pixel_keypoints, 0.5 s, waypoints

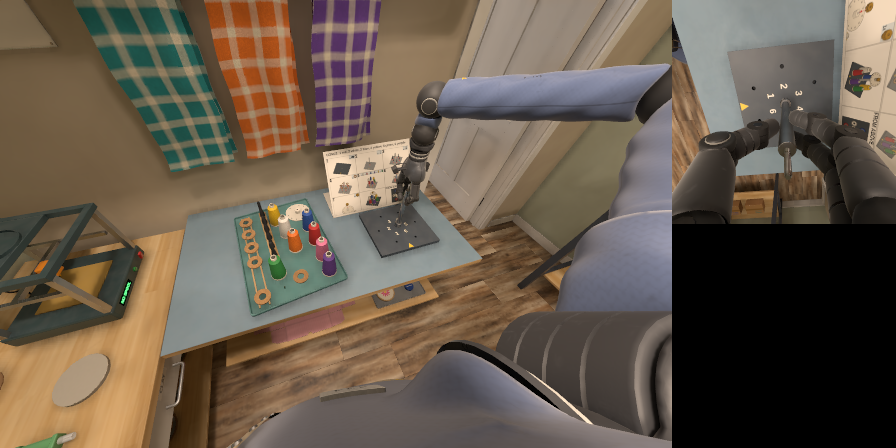R 273 -100 878, 0 68 73, -14 -72 68, 10, tips 0 -18 177, 15 16 177, -15 14 177. Base. Camera 764, 0 -68 -73

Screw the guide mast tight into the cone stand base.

R576422501574462505563458497t500497500i500502501m500504501 B500500500
